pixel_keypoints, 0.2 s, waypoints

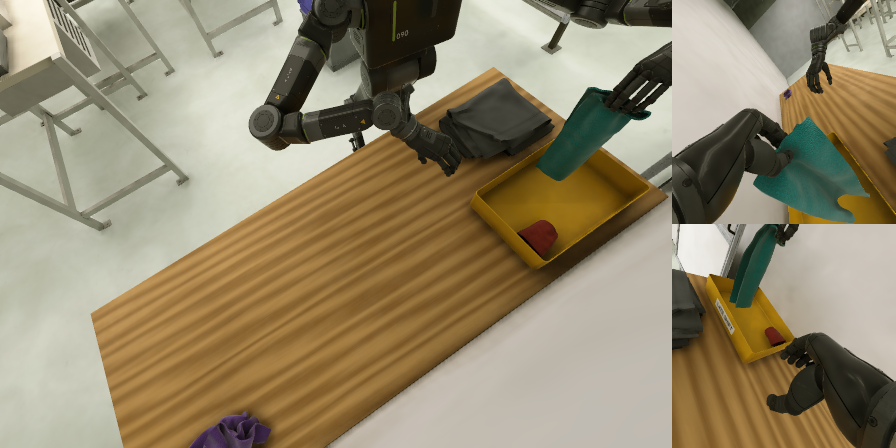R 278 -170 866, 32 45 83, 86 21 -45, 60, tips 15 9 124, 21 84 126, 4 84 125, -13 85 122, -27 87 109. L 643 -281 728, -19 57 80, 83 -34 44, 2, tips 16 -41 123, 22 -58 126, 4 -58 127, -13 -50 121, -28 -52 109. Base. Camera 1786, -14 -40 -91

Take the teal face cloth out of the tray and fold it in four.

R597361500587404498613409502t500500500i500500500m500500500r500500500l500499500 L830238500777316498775318502t502479491i498515494m500511494r500499500l500500500 B500500500
